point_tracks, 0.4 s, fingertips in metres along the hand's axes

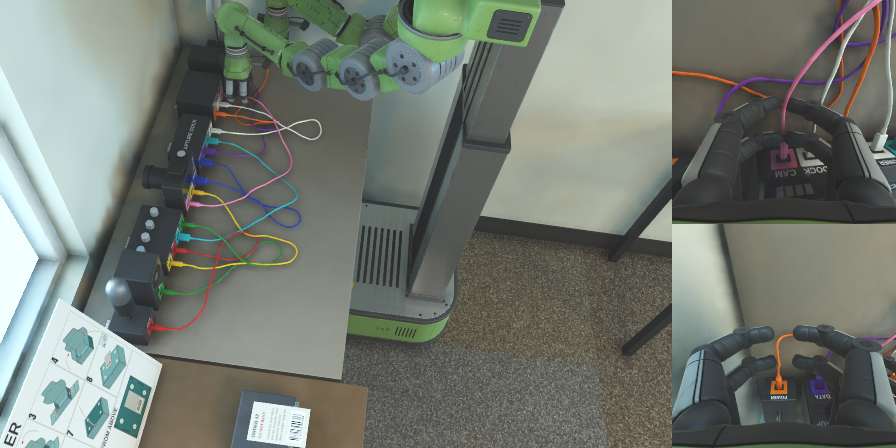R -172 -488 1845, -8 56 82, -12 82 -57, 17, tips 18 -17 131, 18 17 130, -18 17 131, -18 -16 131. L -268 -356 1805, -3 66 75, -12 74 -66, 3, tips 19 8 140, 18 -11 147, -18 -8 130, -18 8 130. Base. Camera 1337, 8 -56 -82
0: (275.8, 20.5, 1.746)
1: (276.7, 50.4, 1.855)
2: (274.5, 58.9, 1.834)
3 thumb: (0.018, -0.017, 0.131)
4 index: (0.018, 0.017, 0.130)
5 middle: (-0.018, 0.017, 0.131)
6 ring: (-0.018, -0.016, 0.131)
10: (236.9, 61.2, 1.715)
11: (239.4, 99.8, 1.797)
12: (241.2, 94.8, 1.812)
13 thumb: (0.019, 0.008, 0.140)
14 index: (0.018, -0.011, 0.147)
15 middle: (-0.018, -0.008, 0.130)
16 ring: (-0.018, 0.008, 0.130)
base: (0.000, 0.000, 0.000)

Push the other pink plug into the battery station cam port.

0: (275.4, 20.6, 1.746)
1: (276.5, 50.4, 1.856)
2: (274.3, 59.1, 1.834)
3 thumb: (0.018, -0.016, 0.131)
5 middle: (-0.018, 0.016, 0.131)
6 ring: (-0.018, -0.017, 0.130)
10: (233.2, 60.1, 1.714)
11: (235.7, 98.7, 1.796)
12: (237.5, 93.8, 1.811)
13 thumb: (0.019, 0.008, 0.141)
15 middle: (-0.018, -0.003, 0.128)
16 ring: (-0.018, 0.003, 0.127)
